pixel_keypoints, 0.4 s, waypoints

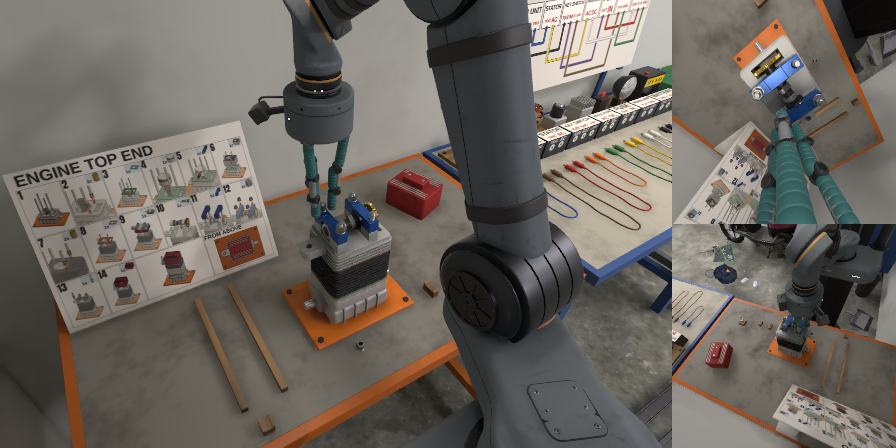R -26 -36 731, -1 77 64, 59 52 -61, 23. Base. Camera 684, 2 -76 -65

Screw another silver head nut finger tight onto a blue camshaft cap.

R483373501471467482496468518 B500500500
